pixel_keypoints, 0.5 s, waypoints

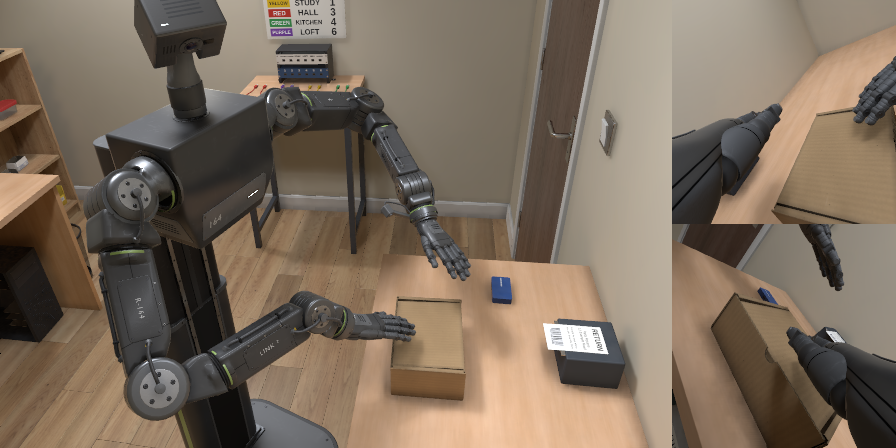R 77 254 1129, 23 78 58, 90 -39 17, 25, tips 46 87 62, 22 121 81, 4 129 86, -15 122 82, -33 103 72. L 212 109 1214, -3 97 23, -52 -21 83, 25, tips 46 -87 63, 23 -120 82, 4 -129 86, -15 -122 82, -33 -104 71. Base. Camera 912, -6 -84 -54

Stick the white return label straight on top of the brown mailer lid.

R524622500527687500544675499t500500500i499500500m500500499r500500500l500500500 L597493500584565508604579492t512554532i496523519m500523516r502513511l503505506
